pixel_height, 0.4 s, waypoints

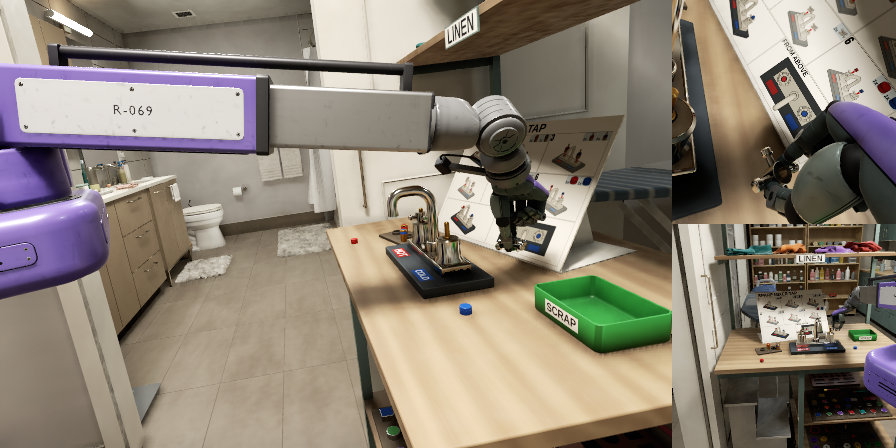R 275 223 674, -1 100 0, 62 0 79, 0, tips 15 35 121, 16 67 123, 7 33 70, -8 29 64, -17 31 56. Base. Camera 304, -3 22 97, 99 13 0

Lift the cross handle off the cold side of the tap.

R525276016500500499500t501509497i500492498m500500500r500500499l501499501 B500500500
